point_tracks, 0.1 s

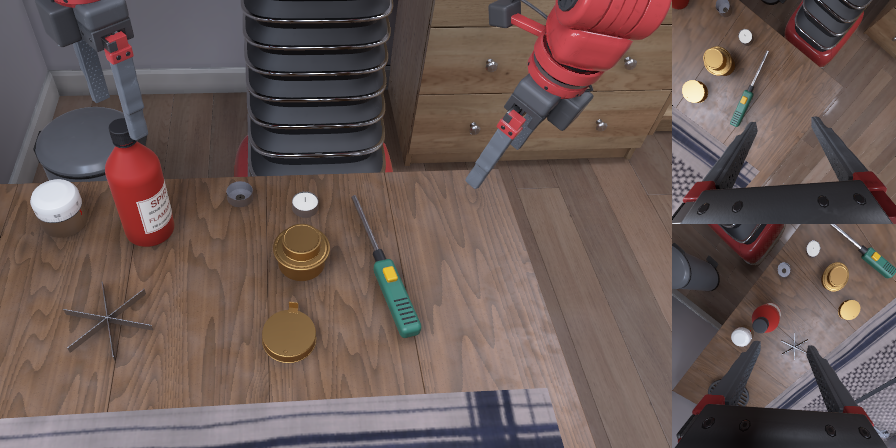R -232 -123 673, -4 65 76, 67 58 -46, 68. L 190 -78 742, -21 51 84, 67 -55 50, 80. Camera 697, 4 -65 -76
0: (87.3, 3.7, 0.581)
1: (95.4, 86.8, 0.693)
2: (138.4, 128.0, 0.652)
10: (547.3, 85.4, 0.641)
11: (519.6, 135.3, 0.767)
12: (473.4, 178.2, 0.717)

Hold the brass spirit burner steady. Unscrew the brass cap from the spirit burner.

0: (155.1, 34.6, 0.597)
1: (166.8, 106.2, 0.715)
2: (183.0, 158.0, 0.663)
10: (532.0, 107.3, 0.671)
11: (482.4, 143.3, 0.797)
12: (457.5, 195.4, 0.737)
